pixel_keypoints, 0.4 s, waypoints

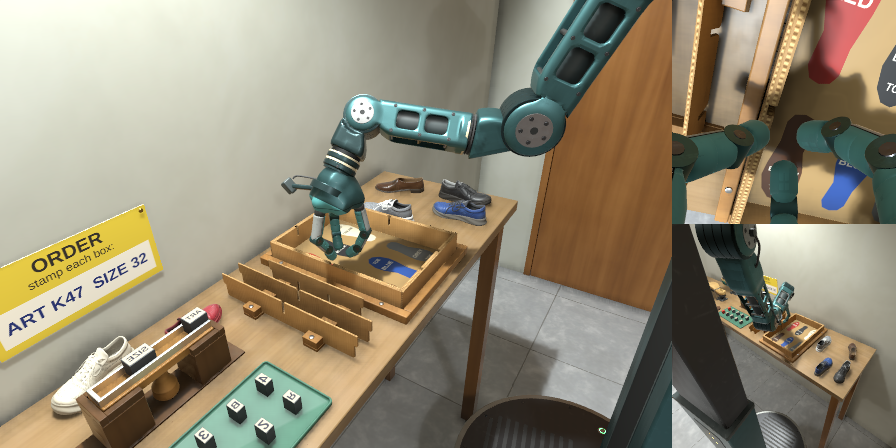R 8 45 839, 6 87 50, 76 -36 54, 21, tips 0 -20 152, 16 9 152, -16 9 152. Base. Camera 1356, -6 -87 -49

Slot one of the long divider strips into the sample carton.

R499448499494542498512527501t500500500i500500500m500500500 B518502605
